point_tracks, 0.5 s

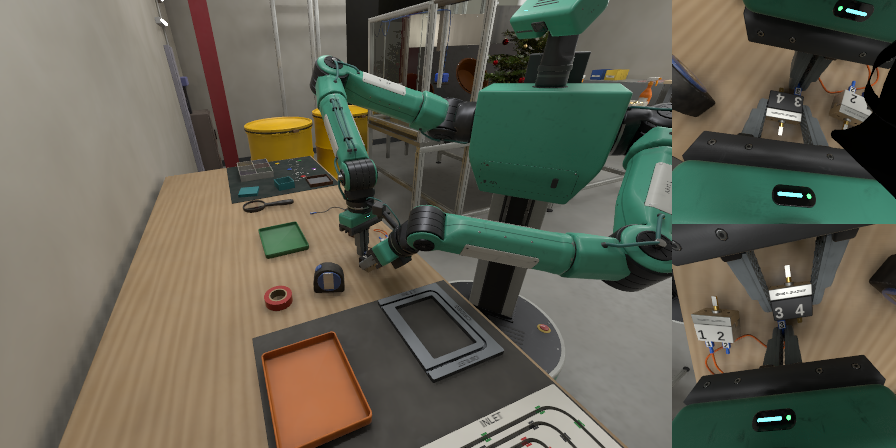R 71 70 809, 8 90 44, -75 34 -56, 4. L 91 92 767, -41 40 82, 76 -35 55, 45. Camera 479, -4 -87 -48
0: (359.3, 208.0, 0.756)
1: (364.5, 247.3, 0.815)
2: (358.3, 250.8, 0.802)
10: (398.6, 242.8, 0.669)
11: (379.5, 254.2, 0.785)
12: (361.9, 264.7, 0.749)

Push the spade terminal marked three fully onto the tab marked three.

0: (359.7, 207.3, 0.755)
1: (363.6, 246.6, 0.815)
2: (358.4, 249.6, 0.803)
10: (400.7, 243.7, 0.668)
11: (378.9, 255.2, 0.781)
12: (365.1, 263.6, 0.752)
